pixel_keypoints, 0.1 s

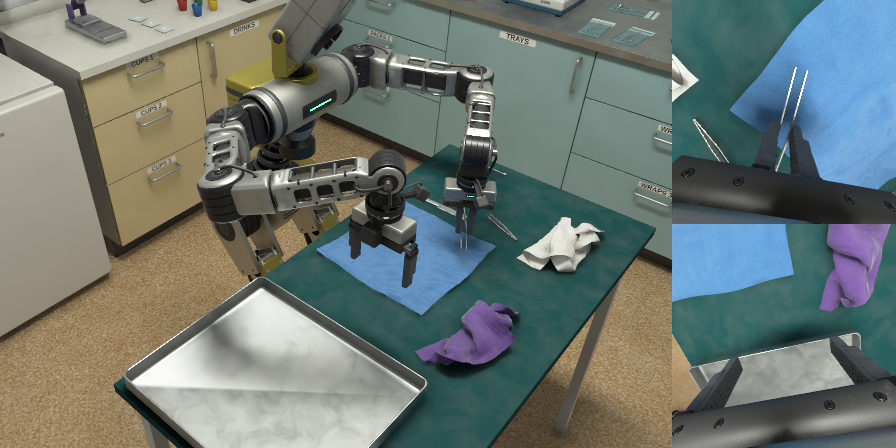R 83 77 1235, -1 79 62, 76 41 -51, 110. L 296 8 1532, -1 79 62, -99 -9 11, 15. Base. Camera 1003, 1 -79 -62

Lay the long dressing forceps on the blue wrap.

L625447492612509493625512491 B500500500
